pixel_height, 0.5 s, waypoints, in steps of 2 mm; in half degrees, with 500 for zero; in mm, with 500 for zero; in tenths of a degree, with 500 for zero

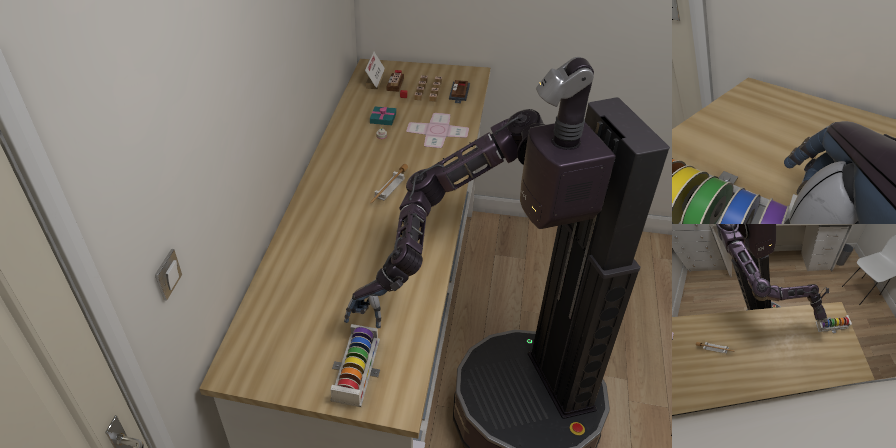R -22 1353 1129, -14 86 -50, -96 0 27, 49, tips 13 -3 105, 13 82 106, 6 37 62, -8 34 55, -18 33 50. Base. Camera 2271, -4 67 74, 100 7 0

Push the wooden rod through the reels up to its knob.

R361317466500500500502t499498500i502502500m499501510r500500500l501500500 B500500500
